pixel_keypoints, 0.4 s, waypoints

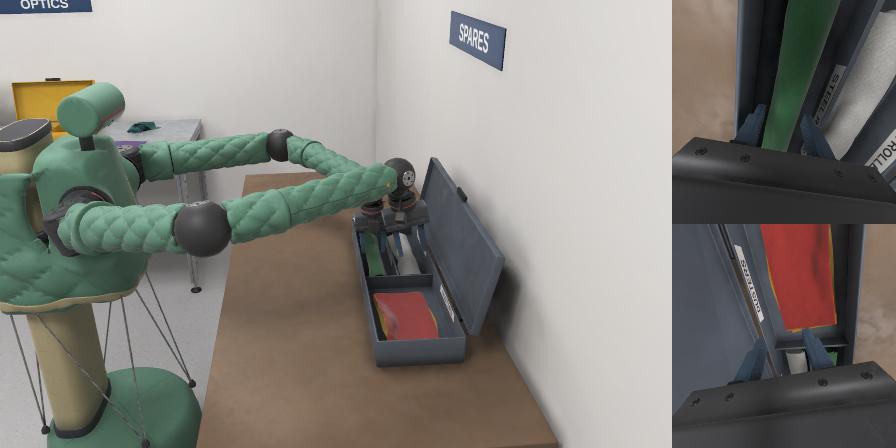R 198 64 1527, 22 88 42, -97 23 3, 50. L 116 76 1836, 5 91 41, 100 -7 3, 50. Base. Camera 1686, -2 -91 -42

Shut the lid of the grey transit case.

R566474500 L541457487554509487529512487 B500500500
